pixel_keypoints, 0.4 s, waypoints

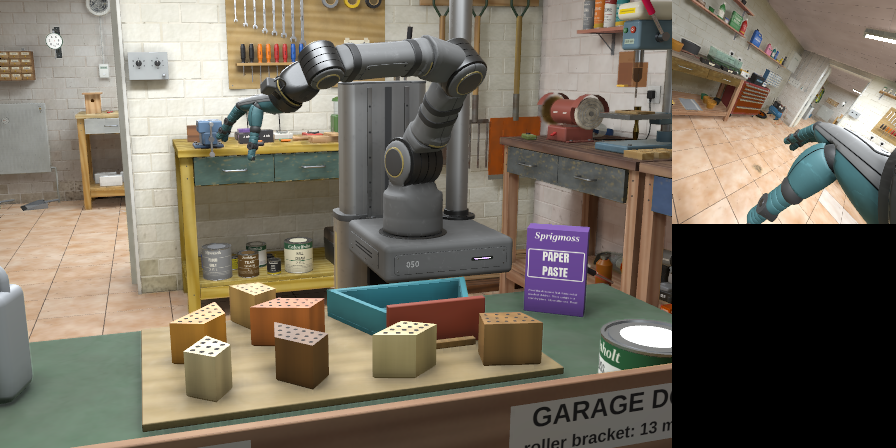R -176 -140 1255, -41 89 20, -62 -43 65, 81, tips 13 -10 103, 18 89 104, 3 90 105. Base. Camera 1286, -1 -98 -21

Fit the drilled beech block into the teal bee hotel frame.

R423405444438497518381492438 B500500500
